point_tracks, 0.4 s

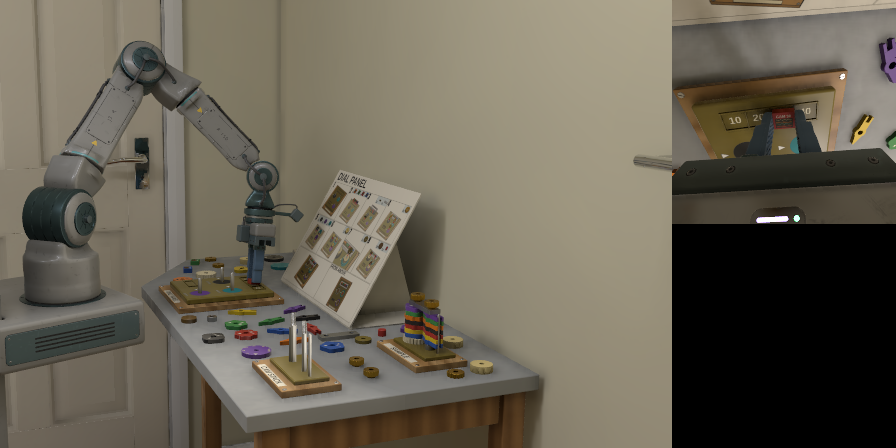R -182 117 1983, -8 100 3, 39 7 -92, 25. Base. Camera 513, 1 -98 -18
0: (257.7, 222.1, 1.979)
1: (250.3, 274.4, 2.004)
2: (256.5, 276.8, 1.963)
base: (0.000, 0.000, 0.000)

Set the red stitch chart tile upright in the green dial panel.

0: (255.0, 222.9, 1.970)
1: (252.0, 275.3, 1.995)
2: (254.8, 277.0, 1.976)
